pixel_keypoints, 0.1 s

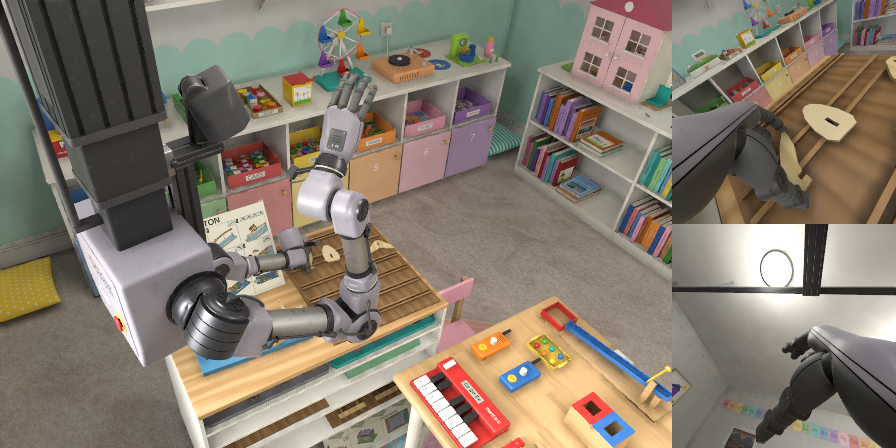R 30 -247 1136, 38 -61 69, 2 -75 -67, 96, tips 15 -12 123, 26 105 124, 5 106 125, -16 106 122, -40 102 103. L -100 129 1983, 22 75 63, 9 63 -77, 59, tips 15 4 124, 25 -95 126, 5 -43 70, -11 -40 62, -27 -38 56. Base. Camera 1388, 2 -77 -64

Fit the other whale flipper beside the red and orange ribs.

R491363500t500500500i500500500r500500500 L463515500472561503471543497t501492501i499507501m500500497r500500497l500500499 B500500500
